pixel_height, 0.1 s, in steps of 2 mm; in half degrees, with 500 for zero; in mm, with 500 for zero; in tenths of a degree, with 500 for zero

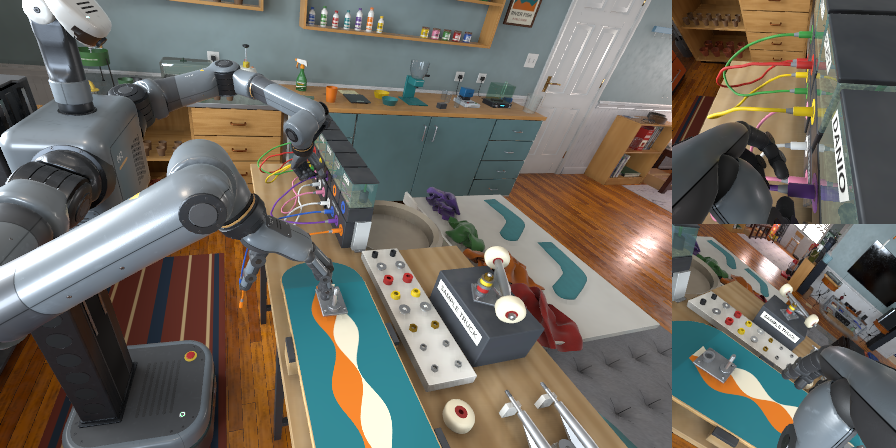R -35 395 406, 0 100 0, 98 0 21, 96, tips 17 -13 122, 29 106 123, 6 107 125, -18 107 121. L 4 523 1014, 59 81 1, 58 -41 -70, 8, tips 18 -29 107, 25 -63 109, 6 -44 73, -13 -40 66. Base. Camera 1570, 7 56 82, 99 -12 0

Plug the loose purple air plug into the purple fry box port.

R284280587t500500500 L317178523500500500500t500501500i500499500m500500501r500500504 B500500500
